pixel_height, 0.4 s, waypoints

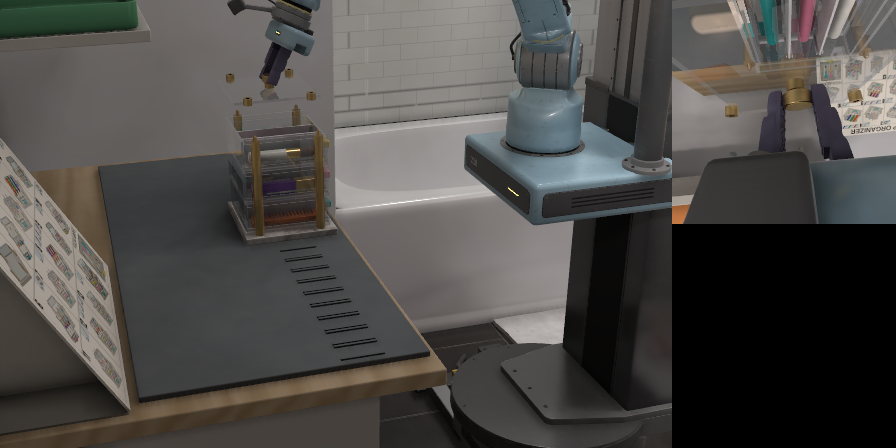R -119 403 1591, -41 89 -19, 43 0 -90, 22. Base. Camera 665, 0 39 92, 100 1 0

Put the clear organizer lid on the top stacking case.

R273099223500500500478 B500500500
